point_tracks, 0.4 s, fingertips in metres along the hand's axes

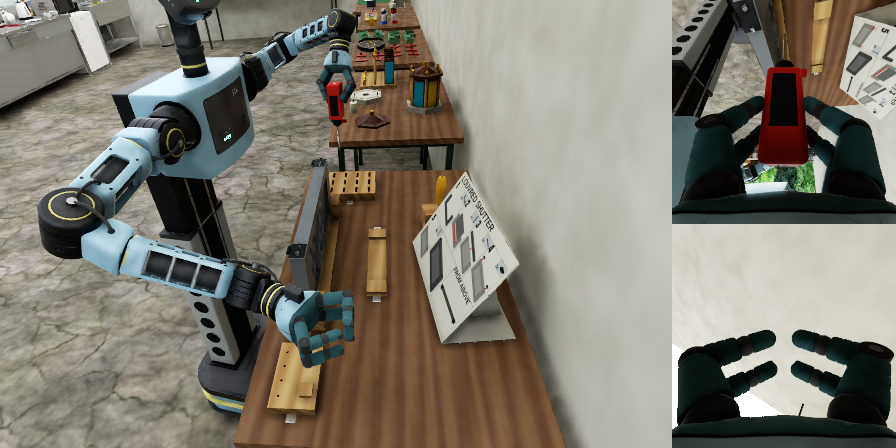R 25 175 612, 82 29 -50, 57 -52 64, 13, tips 19 -15 109, 19 15 109, -19 15 109, -19 -15 109. L -1 -389 1250, -8 99 9, 96 10 -26, 35, tips 19 26 130, 19 -26 131, -19 -26 131, -19 26 131. Base. Camera 892, -8 -81 -59
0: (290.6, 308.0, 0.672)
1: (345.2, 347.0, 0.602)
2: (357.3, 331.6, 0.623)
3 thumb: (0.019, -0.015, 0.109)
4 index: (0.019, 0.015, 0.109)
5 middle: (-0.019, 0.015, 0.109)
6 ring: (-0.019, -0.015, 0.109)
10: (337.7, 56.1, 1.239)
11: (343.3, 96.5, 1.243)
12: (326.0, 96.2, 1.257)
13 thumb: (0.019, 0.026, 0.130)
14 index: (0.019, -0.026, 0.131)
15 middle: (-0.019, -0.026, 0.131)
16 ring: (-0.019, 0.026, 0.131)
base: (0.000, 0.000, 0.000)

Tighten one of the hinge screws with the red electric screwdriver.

0: (290.4, 309.2, 0.672)
1: (345.2, 348.4, 0.601)
2: (357.1, 333.1, 0.622)
6 ring: (-0.019, -0.015, 0.108)
10: (337.8, 55.9, 1.237)
11: (341.0, 96.4, 1.243)
12: (328.3, 96.1, 1.253)
13 thumb: (0.019, 0.004, 0.123)
14 index: (0.019, 0.007, 0.116)
15 middle: (-0.019, 0.007, 0.116)
16 ring: (-0.019, -0.007, 0.116)
base: (-0.019, -0.029, 0.160)
